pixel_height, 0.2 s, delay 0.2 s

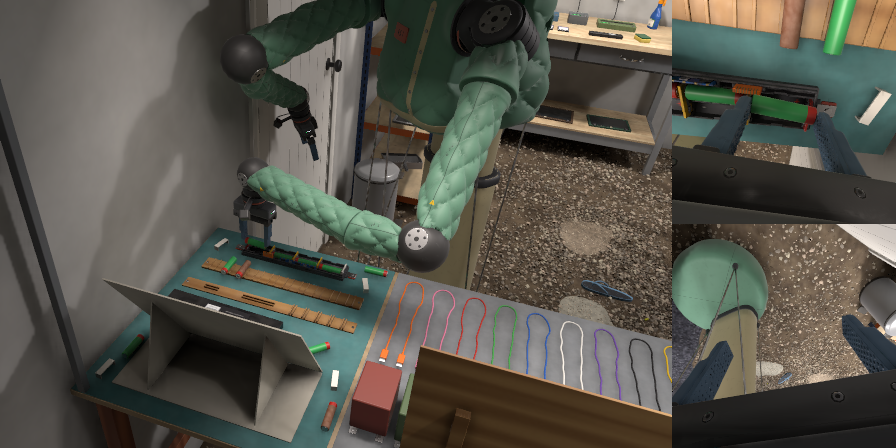R -41 917 1802, 24 96 15, -37 -5 93, 110. L -173 943 1281, 0 100 0, -91 0 41, 64. Base. Camera 1004, 3 57 82, 100 -6 0

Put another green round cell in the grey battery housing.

R309148086 L257239053500489500490 B500500500
